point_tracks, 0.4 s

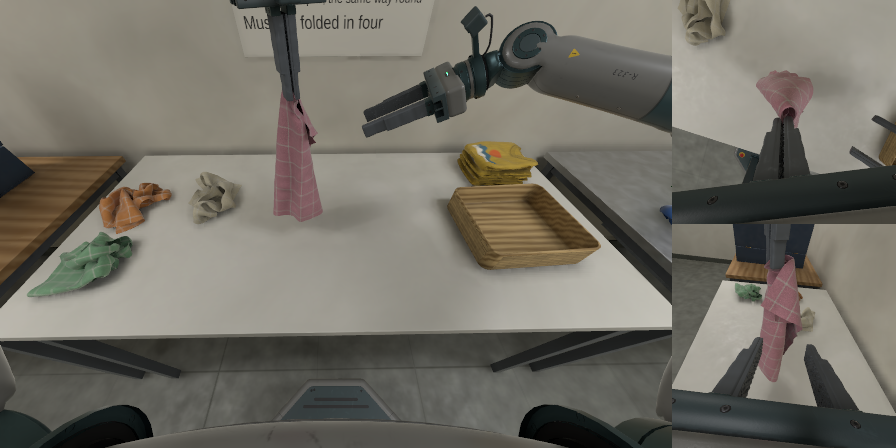R 71 -213 479, -88 21 42, 13 -75 65, 58. L -83 -244 423, -1 63 78, 87 -37 32, 2. Base. Head 0 49. Camera 575, 0 -66 -75
0: (429.8, 94.9, 0.429)
1: (368.4, 129.7, 0.454)
2: (369.6, 112.4, 0.505)
10: (278.4, 0.2, 0.329)
11: (295.6, 89.3, 0.426)
12: (284.3, 91.6, 0.419)
base: (0.000, 0.000, 0.000)
head: (-0.001, 0.850)

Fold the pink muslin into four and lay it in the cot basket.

0: (425.6, 93.2, 0.425)
1: (363.3, 127.1, 0.450)
2: (365.5, 110.0, 0.500)
10: (277.6, -0.3, 0.331)
11: (294.1, 88.7, 0.427)
12: (285.2, 91.6, 0.419)
head: (-0.001, 0.848)
